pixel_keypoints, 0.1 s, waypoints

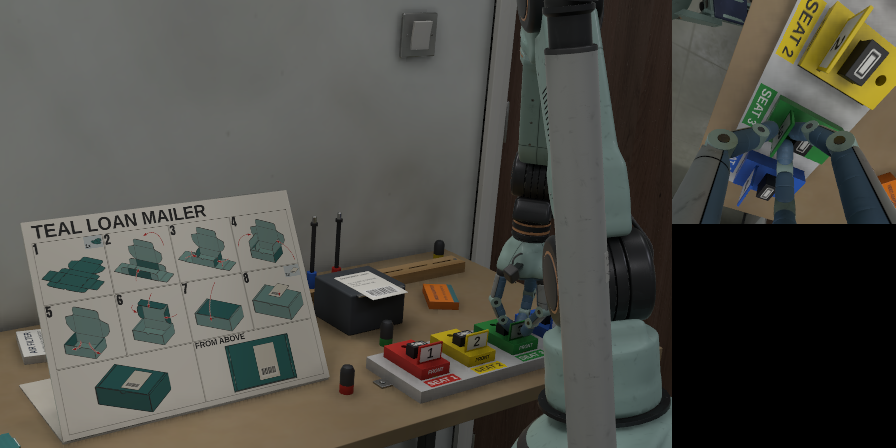R 300 163 1668, -6 95 30, -56 -28 78, 12, tips 0 -15 147, 11 7 146, -11 7 146. Base. Camera 702, 5 -95 -30

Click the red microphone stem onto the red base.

R689543500689652499673640501t500498500i502501500m498501500 B501500500
